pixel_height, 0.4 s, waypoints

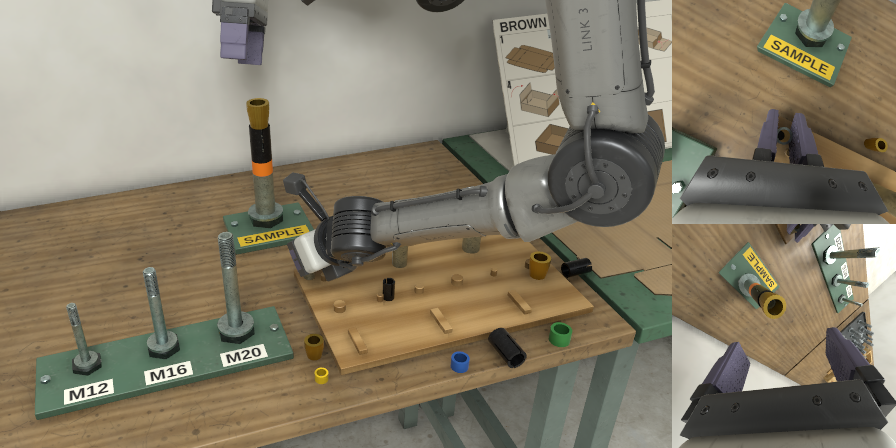R -149 371 1057, -9 91 -41, -11 -41 -90, 94. L -50 624 870, -44 67 60, 81 0 59, 17. Base. Camera 672, 0 55 84, 100 1 0

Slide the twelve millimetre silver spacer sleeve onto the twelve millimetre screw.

L298224109501501500492 B500500500
